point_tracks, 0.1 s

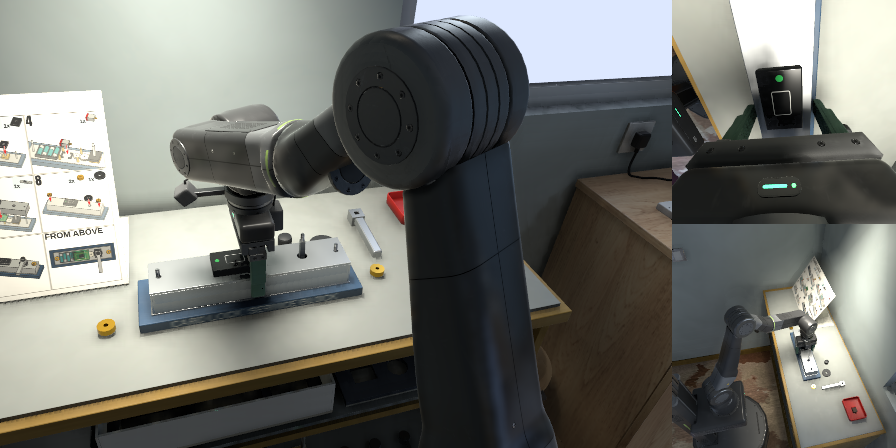R -130 70 803, -7 82 57, -31 -56 76, 82. Base. Camera 587, 7 -81 -58
0: (249.1, 203.0, 0.734)
1: (257.6, 289.9, 0.764)
2: (245.1, 248.4, 0.842)
base: (0.000, 0.000, 0.000)

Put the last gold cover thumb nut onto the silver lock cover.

0: (249.2, 198.9, 0.730)
1: (257.7, 286.4, 0.760)
2: (245.1, 244.9, 0.838)
